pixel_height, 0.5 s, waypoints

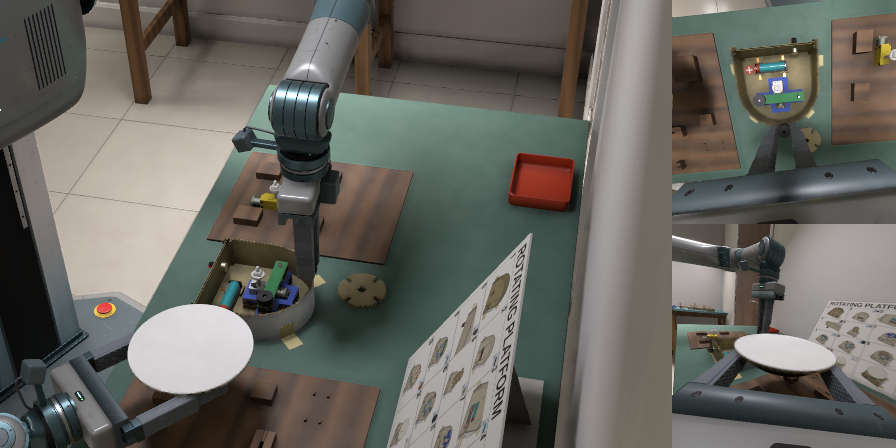R -202 996 972, 82 0 57, 57 0 -82, 114. L -59 1007 1166, 0 100 0, 18 0 98, 22. Base. Camera 1093, -1 63 78, 100 2 0

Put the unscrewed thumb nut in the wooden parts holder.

R192356097500500500497 L336293063500623500478 B500500500
